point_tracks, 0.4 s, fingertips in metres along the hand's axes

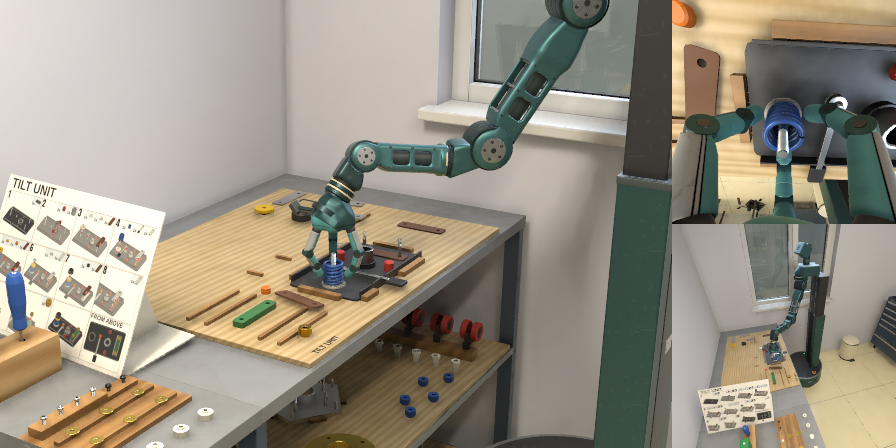R -5 92 2173, 0 95 33, 85 -17 49, 51, tips 0 -34 152, 29 17 153, -29 17 153. Base. Camera 1629, 0 -95 -33
0: (332.5, 212.6, 2.134)
1: (318.0, 270.4, 2.156)
2: (347.0, 263.8, 2.191)
3 thumb: (0.000, -0.034, 0.152)
4 index: (0.029, 0.017, 0.153)
5 middle: (-0.029, 0.017, 0.153)
base: (0.000, 0.000, 0.000)

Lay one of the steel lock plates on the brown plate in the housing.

0: (332.4, 200.1, 2.125)
1: (317.6, 258.3, 2.147)
2: (347.3, 251.8, 2.182)
3 thumb: (0.000, -0.035, 0.152)
4 index: (0.030, 0.017, 0.153)
5 middle: (-0.030, 0.018, 0.153)
